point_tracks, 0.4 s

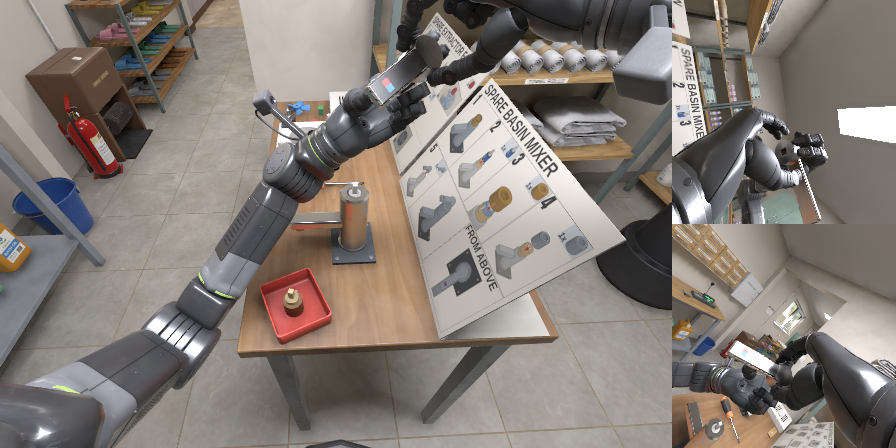R 89 -173 325, -42 13 90, -61 -78 -17, 29, tips 15 22 124, 25 66 125, 7 67 125, -10 42 57, -22 41 52. L 83 -171 342, 43 -11 -90, -68 62 -40, 58, tips 16 -9 124, 24 -82 125, 6 -83 126, -10 -41 65, -22 -40 58. Base. Head 13 46. Camera 547, -1 -67 -74
0: (541.6, -55.4, 0.217)
1: (436.8, 72.9, 0.330)
2: (409.6, 30.7, 0.321)
3: (0.015, 0.022, 0.124)
4: (0.025, 0.066, 0.125)
5: (0.007, 0.067, 0.125)
6: (-0.010, 0.042, 0.057)
7: (-0.022, 0.041, 0.052)
10: (357.8, 109.1, 0.449)
11: (390.8, 77.4, 0.326)
12: (433.8, 46.4, 0.357)
13: (0.016, -0.009, 0.124)
14: (0.024, -0.082, 0.125)
15: (0.006, -0.083, 0.126)
16: (-0.010, -0.041, 0.065)
17: (-0.022, -0.040, 0.058)
base: (0.000, 0.000, 0.000)
head: (0.230, 0.800)

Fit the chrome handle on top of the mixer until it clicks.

0: (553.9, -67.1, 0.210)
1: (438.2, 62.1, 0.321)
2: (418.8, 31.7, 0.315)
3: (0.018, 0.051, 0.115)
4: (0.022, 0.050, 0.120)
5: (0.006, 0.052, 0.119)
6: (-0.010, 0.041, 0.057)
7: (-0.021, 0.040, 0.052)
10: (353.7, 112.5, 0.459)
11: (385.2, 82.2, 0.336)
12: (426.0, 52.7, 0.366)
13: (0.015, -0.012, 0.124)
16: (-0.010, -0.040, 0.066)
17: (-0.022, -0.040, 0.059)
